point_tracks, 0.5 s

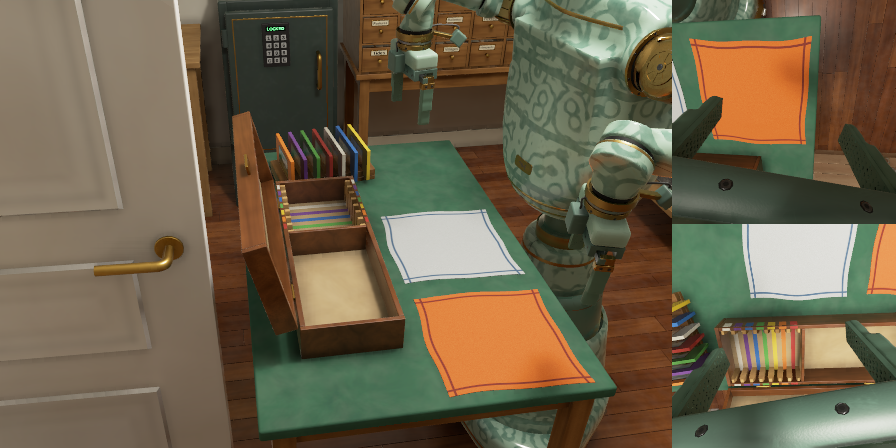R 145 -231 1297, 0 83 55, 35 52 -78, 110. L 374 67 1002, -3 76 65, -11 64 -76, 110. Base. Camera 1657, 0 -83 -55
0: (412.9, 45.1, 1.231)
1: (394.9, 93.1, 1.348)
2: (423.7, 118.3, 1.247)
10: (605.4, 205.8, 0.924)
11: (589.7, 298.7, 0.953)
12: (575.1, 239.0, 1.052)
base: (0.000, 0.000, 0.000)

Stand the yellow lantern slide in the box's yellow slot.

0: (412.9, 45.2, 1.231)
1: (394.9, 93.2, 1.349)
2: (423.7, 118.4, 1.247)
10: (560.6, 203.5, 0.995)
11: (523.4, 281.6, 1.040)
12: (561.0, 237.7, 1.113)
